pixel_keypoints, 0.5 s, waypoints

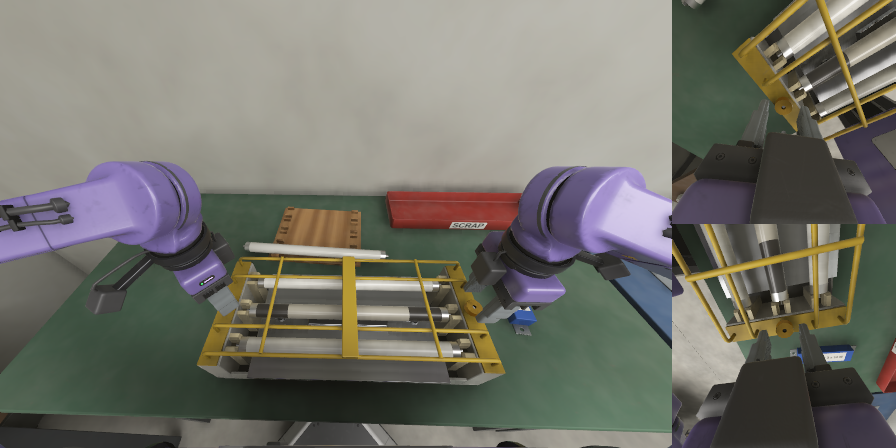R 241 128 377, 0 70 72, 2 -72 70, 42. L -195 121 386, 0 70 72, 69 51 -50, 42. Base. Head 0 46. Camera 488, 0 -70 -72

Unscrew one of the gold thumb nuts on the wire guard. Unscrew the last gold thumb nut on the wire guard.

R676564552644649543630597539 L360554552397632542382596539 B500500501 E500500
